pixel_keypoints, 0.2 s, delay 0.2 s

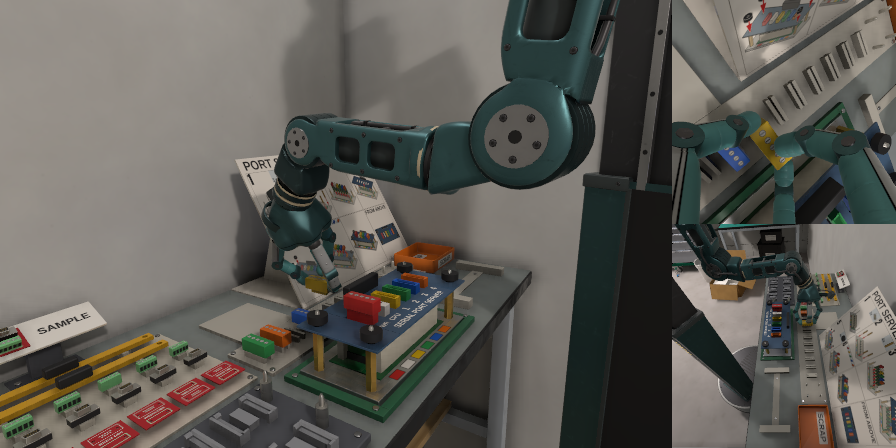R -22 81 710, 31 75 58, 95 -23 -21, 26, tips 0 -32 152, 0 0 140, -28 16 152. Base. Camera 320, -3 -98 -22

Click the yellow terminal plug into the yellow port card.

R477432433494529438512523441t500526489i500500500m532481482 B500500500
